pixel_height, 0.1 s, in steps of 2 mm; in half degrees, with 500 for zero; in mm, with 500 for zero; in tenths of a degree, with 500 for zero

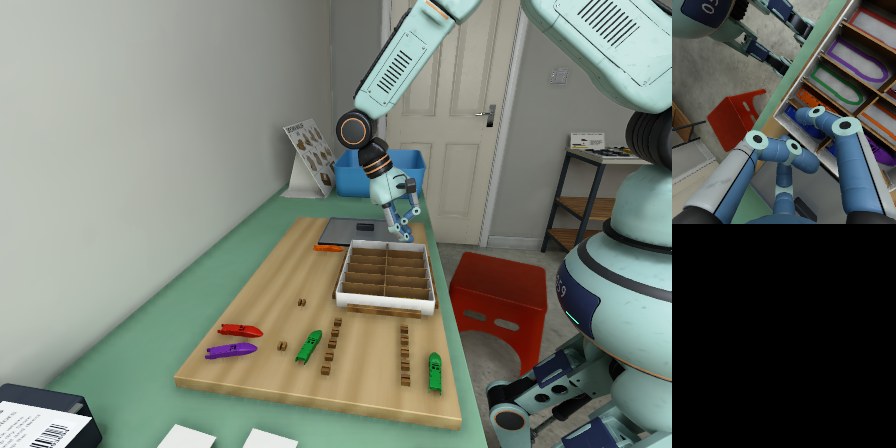R 165 286 639, 49 87 -8, -86 50 12, 34, tips 0 27 106, 21 12 147, -21 13 147. Base. Camera 1181, -1 39 92, 100 2 0

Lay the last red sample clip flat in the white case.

R398229453490478507500t500500499i500500500m501499500 B500500500
